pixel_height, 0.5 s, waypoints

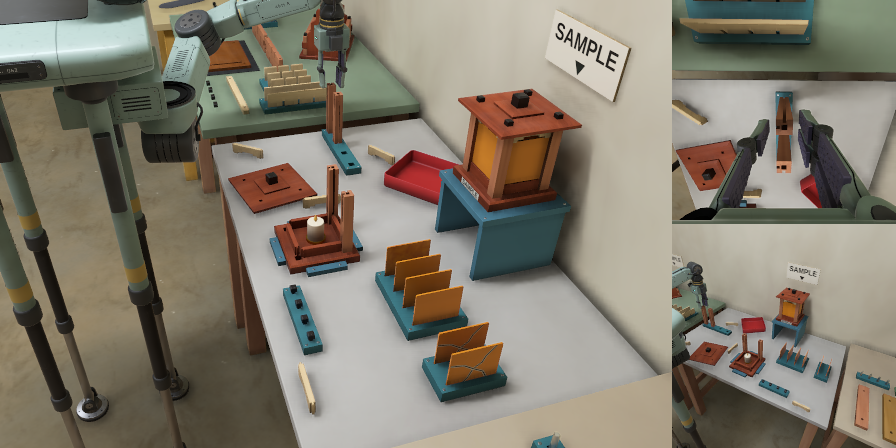R -2 679 1598, 0 100 0, 95 0 30, 37. Base. Camera 859, 1 59 81, 100 -2 0

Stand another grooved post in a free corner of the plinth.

R330088153500500500500 B500500500
